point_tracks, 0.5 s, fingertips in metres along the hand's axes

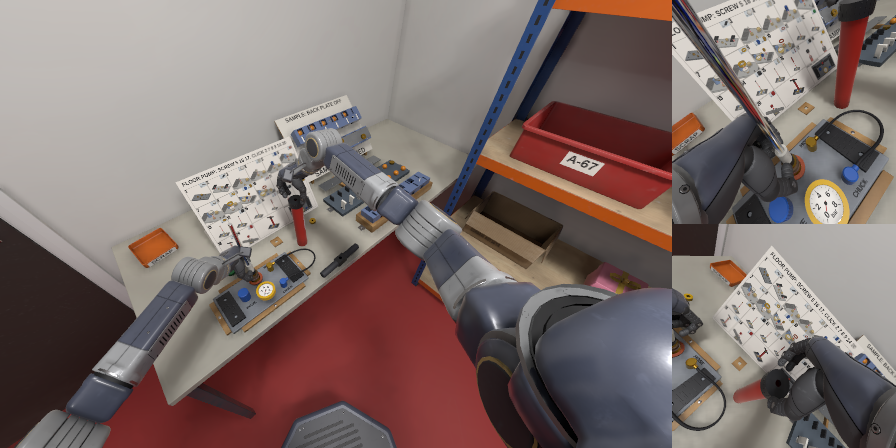R -129 -84 767, 1 67 74, -82 -42 39, 49, tips 15 14 125, 25 77 125, 6 78 126, -10 42 56, -22 41 51. L -262 138 767, 32 55 77, 34 69 -63, 16, tips 17 -25 107, 17 -69 108, 6 -43 74, -10 -40 67, -22 -39 59. Base. Camera 1500, 0 -67 -74
0: (287.4, 162.6, 0.678)
1: (301.8, 199.9, 0.754)
2: (285.1, 191.5, 0.781)
3 thumb: (0.015, 0.014, 0.125)
4 index: (0.025, 0.077, 0.125)
5 middle: (0.006, 0.078, 0.126)
6 ring: (-0.010, 0.042, 0.056)
7 little: (-0.022, 0.041, 0.051)
10: (224.2, 249.5, 0.674)
11: (250.7, 272.6, 0.755)
12: (249.2, 263.1, 0.778)
13 thumb: (0.017, -0.025, 0.107)
14 index: (0.017, -0.069, 0.108)
15 middle: (0.006, -0.043, 0.074)
16 ring: (-0.010, -0.040, 0.067)
17 little: (-0.022, -0.039, 0.059)
base: (0.000, 0.000, 0.000)

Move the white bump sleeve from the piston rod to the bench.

0: (292.3, 158.8, 0.625)
1: (302.1, 198.4, 0.711)
2: (280.3, 187.2, 0.724)
3 thumb: (0.015, 0.011, 0.125)
4 index: (0.024, 0.081, 0.125)
5 middle: (0.006, 0.081, 0.126)
6 ring: (-0.010, 0.040, 0.063)
7 little: (-0.022, 0.039, 0.058)
10: (224.7, 250.1, 0.675)
11: (251.2, 273.0, 0.757)
12: (249.7, 263.5, 0.780)
